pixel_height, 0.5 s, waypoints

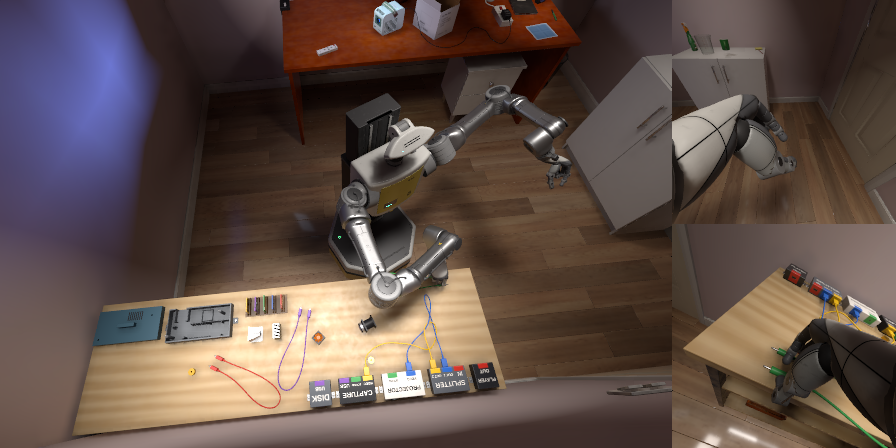R 411 1318 407, 18 98 5, 6 4 -100, 10, tips 17 32 123, 18 69 124, 7 47 80, -11 44 71. L 881 1094 722, 16 82 -55, -96 -1 -29, 16, tips 15 -28 134, 16 -74 136, 7 -47 80, -11 -43 71. Base. Camera 1335, -3 89 45, 100 3 0

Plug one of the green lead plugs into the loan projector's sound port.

R438275002499500500501t500500500i499500500m500500500r500500500 L556183242500500500499t500500500i500501500m500500500r500500500 B500500500
